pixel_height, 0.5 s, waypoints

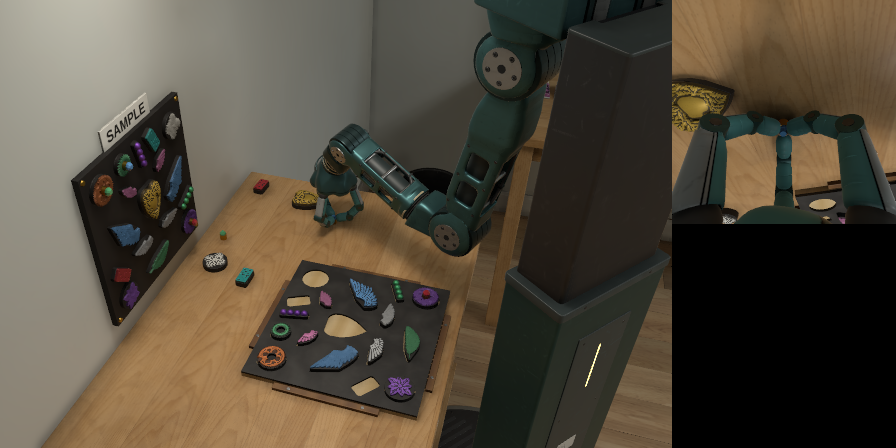R -6 899 1186, 0 100 0, 46 0 -89, 9, tips 0 -14 136, 11 6 136, -11 6 136. Base. Camera 906, 0 61 79, 100 0 0

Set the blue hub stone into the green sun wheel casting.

R328213048500500500491t500504497i492496494m508496494 B500500500
